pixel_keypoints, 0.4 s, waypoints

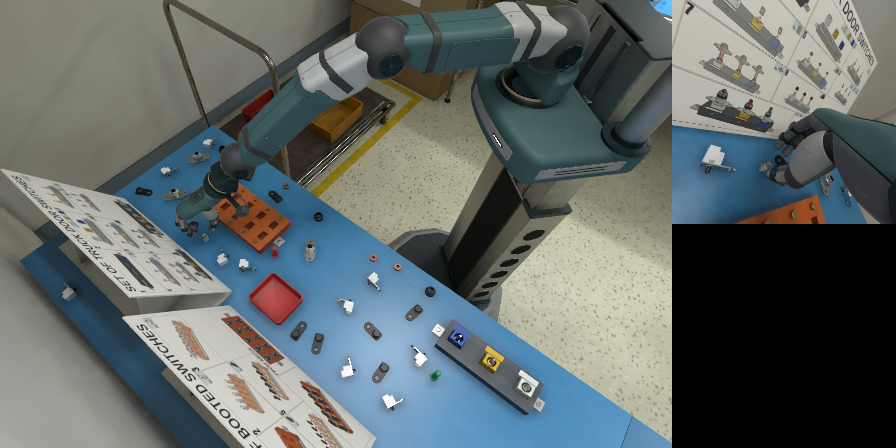R -326 11 949, -9 54 83, -97 15 -20, 25, tips 15 27 125, 24 67 126, 6 67 125. Base. Camera 870, 2 -53 -85

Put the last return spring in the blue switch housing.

R359474530379512527359517527t500499500i500500500m500500500 B500500500
